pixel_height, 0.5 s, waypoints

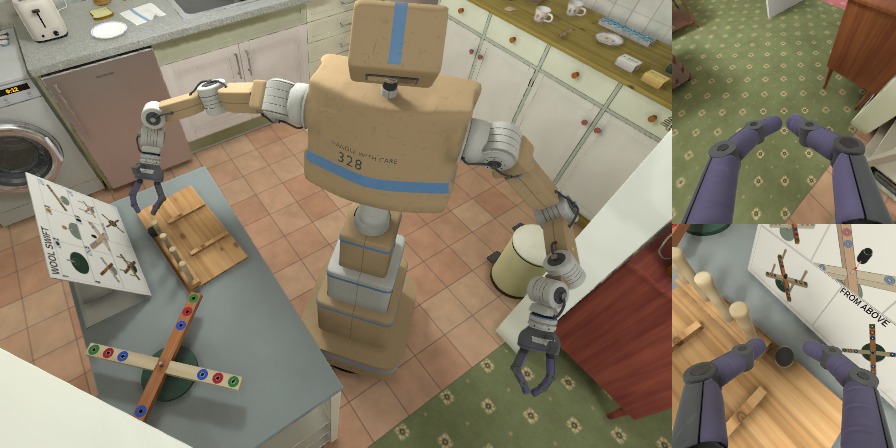R -604 982 797, -12 66 -74, -99 1 17, 36, tips 0 -26 146, 0 26 147. L 477 972 247, -16 61 -78, -98 0 19, 3, tips 0 10 146, 0 -9 147. Base. Camera 1100, 1 80 60, 100 -1 0

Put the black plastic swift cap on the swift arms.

R148217074502503500501t500500500i500500500 L530388128500500500501i500499500 B500500500
